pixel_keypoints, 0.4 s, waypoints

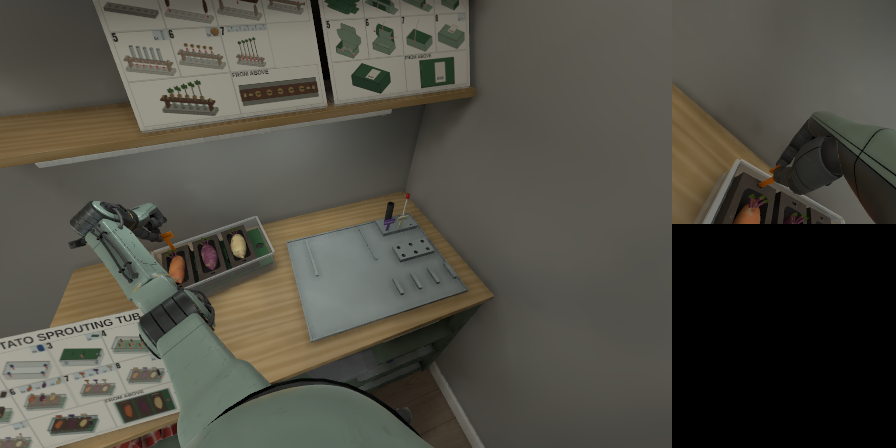R -582 38 841, 10 57 81, -35 -74 57, 0, tips 20 48 148, 22 65 150, 8 54 75, -13 52 67. Base. Camera 798, 0 -70 -71

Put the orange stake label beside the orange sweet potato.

R296485505323522504324515504t502509497i501491497m500500500r500500500
